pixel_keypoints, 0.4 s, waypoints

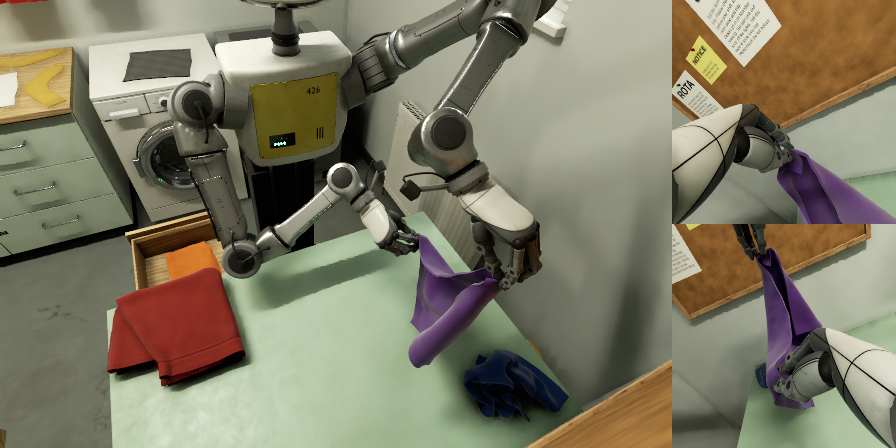R 195 43 888, 82 40 42, 0 72 -69, 0, tips 17 44 135, 26 54 136, 8 54 136, -11 52 131. L 257 78 579, 20 81 56, -67 -30 68, 0, tips 19 -52 133, 26 -66 137, 6 -65 133, -11 -61 131. Base. Camera 1748, 5 -66 -75

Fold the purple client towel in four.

R539486485575510493577523487t506543475i492475487m497485491r500500500 L672479500661570499673577498t505464476i495530486m500505498r500499500 B500500500
